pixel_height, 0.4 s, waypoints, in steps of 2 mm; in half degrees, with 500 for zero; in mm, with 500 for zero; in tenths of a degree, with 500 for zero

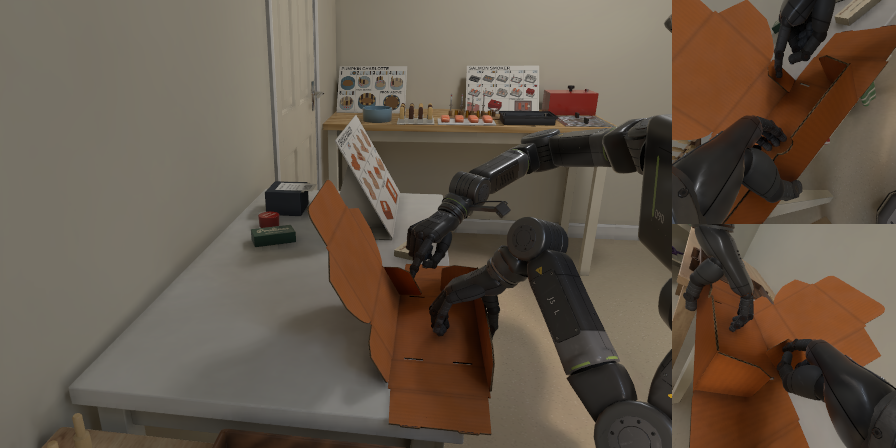R 180 487 1008, -25 94 -23, -70 -34 -63, 0, tips 33 78 94, 30 110 121, 5 40 64, -10 38 59, -22 38 55. L 229 513 829, 1 100 -1, 87 -1 -49, 64, tips 15 -8 124, 21 -87 125, 4 -87 125, -13 -86 121, -28 -89 109. Base. Camera 1330, 0 35 94, 100 1 0

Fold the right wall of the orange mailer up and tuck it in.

R423273421500500500500t500500501i500501500m500500500r500500500l500499501 L466334403498500496503t500500500i501500500m500493503r500499500l500500500 B500500500
